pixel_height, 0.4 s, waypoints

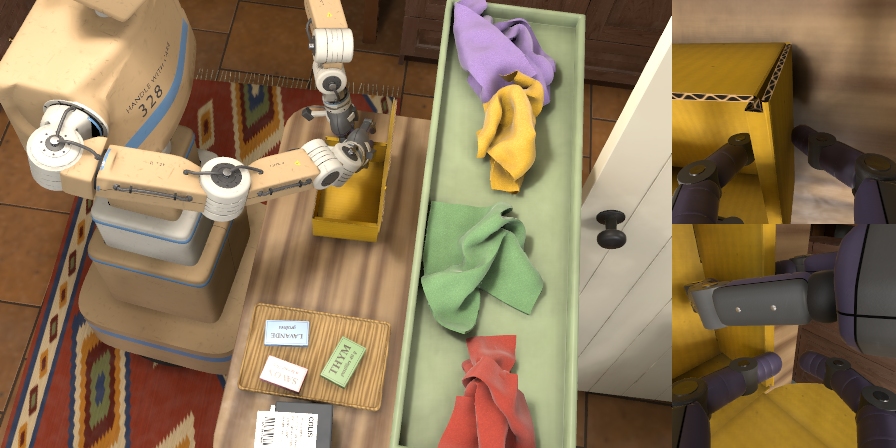R 94 1560 1067, 31 64 70, 8 -75 65, 12, tips 0 -10 140, 0 19 146. L 53 1620 1072, 22 96 -20, 13 17 98, 7, tips 0 13 145, 0 -11 146. Base. Camera 1646, 1 88 48, 100 -1 0

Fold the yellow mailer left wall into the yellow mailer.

R369140083499500501547t500452507i500500500 L351151025500500500502t500502500i500498500 B500500500
